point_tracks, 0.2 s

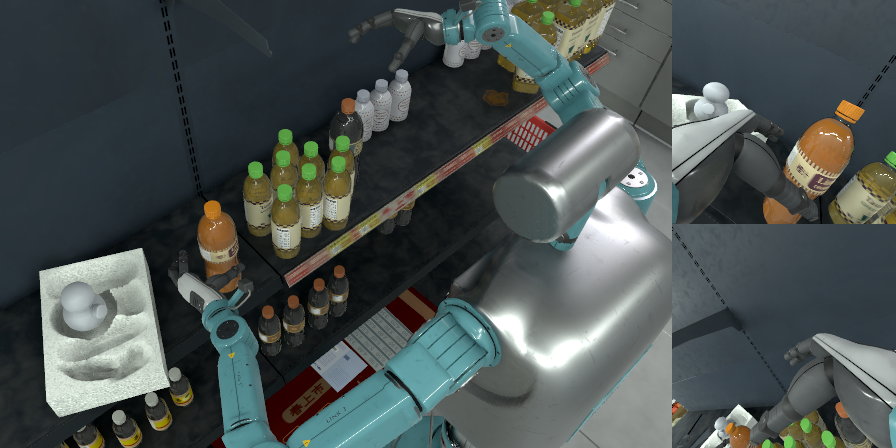R 71 -327 1196, -77 63 -11, -60 -64 48, 96, tips 15 -12 123, 21 106 124, 4 106 125. L -249 77 1269, 13 -48 87, 98 18 -5, 96, tips 15 12 123, 21 -106 124, 4 -107 125. Camera 1197, 4 -62 -78
0: (421.3, 10.4, 1.208)
1: (392.9, 64.8, 1.168)
2: (354.2, 33.3, 1.224)
3: (0.015, -0.012, 0.123)
4: (0.021, 0.106, 0.124)
5: (0.004, 0.106, 0.125)
10: (189.7, 296.7, 1.166)
11: (238.1, 267.0, 1.266)
12: (181.5, 256.2, 1.272)
13: (0.015, 0.012, 0.123)
14: (0.021, -0.106, 0.124)
15: (0.004, -0.107, 0.125)

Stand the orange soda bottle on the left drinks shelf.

0: (421.3, 10.3, 1.208)
1: (392.9, 64.7, 1.167)
2: (354.2, 33.2, 1.223)
4: (0.021, 0.105, 0.124)
10: (184.4, 305.6, 1.141)
11: (234.3, 274.7, 1.242)
12: (176.6, 263.5, 1.248)
